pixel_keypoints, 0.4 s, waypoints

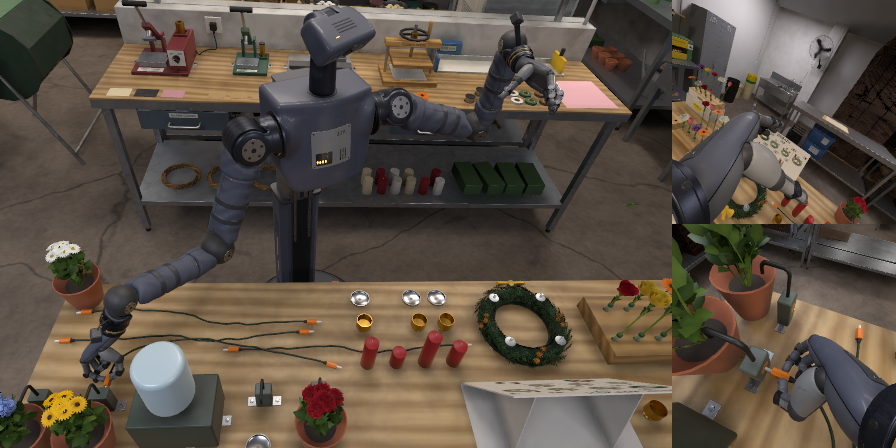R -557 386 1081, 24 92 32, -97 23 8, 3, tips 17 33 107, 18 58 109, 6 45 62, -10 43 56, -22 42 51. L 462 -301 1060, -48 82 -30, -81 -30 50, 96, tips 15 12 123, 21 -106 124, 4 -106 125, -13 -107 122, -28 -104 102. Base. Camera 1114, 7 -70 -71

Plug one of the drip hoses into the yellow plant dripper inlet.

R253678490277738490271740490t502514492i504484489m500500501r500500499l500500499 L706261500 B500500499
